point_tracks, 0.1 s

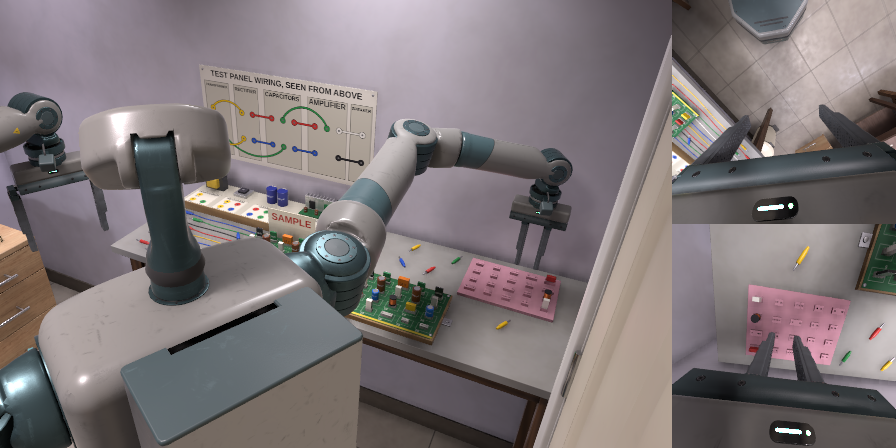R 482 94 1304, -3 86 51, -90 -24 37, 34. L -557 20 1084, -2 86 51, -80 30 -53, 128. Base. Camera 837, 2 -86 -51
0: (537.1, 219.0, 1.243)
1: (537.4, 263.1, 1.294)
2: (515.4, 257.4, 1.314)
10: (53.7, 181.0, 1.022)
11: (29.4, 243.9, 1.044)
12: (105.0, 222.2, 1.123)
base: (0.000, 0.000, 0.000)

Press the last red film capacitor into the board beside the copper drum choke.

0: (558.1, 220.1, 1.262)
1: (557.8, 263.3, 1.314)
2: (535.8, 257.6, 1.334)
10: (53.8, 180.9, 1.022)
11: (29.5, 243.8, 1.044)
12: (105.1, 222.2, 1.123)
